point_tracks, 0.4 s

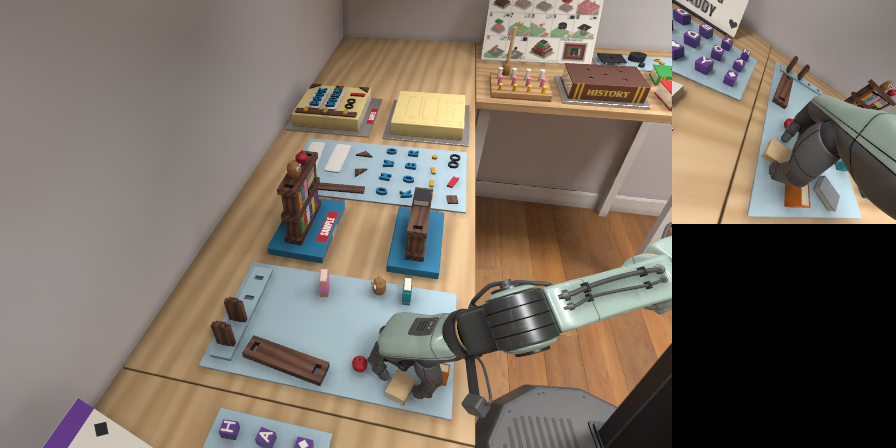R 106 255 701, 2 75 67, -86 -33 39, 25, tips 20 25 148, 20 86 150, 8 52 89, -13 48 79. Camera 690, -3 -75 -66
0: (407.3, 338.1, 0.621)
1: (413.1, 386.6, 0.692)
2: (387.8, 373.7, 0.709)
3: (0.020, 0.025, 0.148)
4: (0.020, 0.086, 0.150)
5: (0.008, 0.052, 0.089)
6: (-0.013, 0.048, 0.079)

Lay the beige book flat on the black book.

0: (406.9, 341.1, 0.626)
1: (413.2, 389.3, 0.697)
2: (386.9, 375.8, 0.715)
3: (0.020, 0.024, 0.148)
4: (0.020, 0.087, 0.150)
5: (0.008, 0.053, 0.090)
6: (-0.013, 0.048, 0.080)
